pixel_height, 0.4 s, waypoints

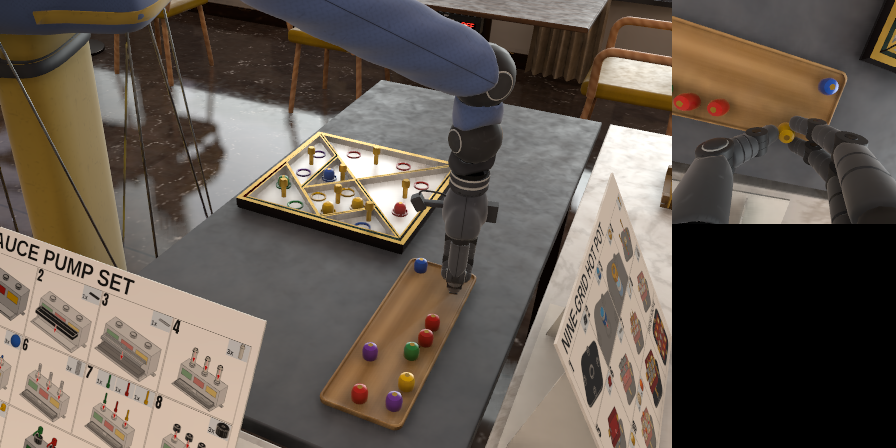R 218 690 936, 1 100 5, 23 -5 97, 12, tips 0 -18 176, 15 16 178, -15 16 178. Base. Camera 737, 1 53 85, 100 -2 0

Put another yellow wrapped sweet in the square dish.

R432232100504489503488t500507497i500495498m500495498 B500500500
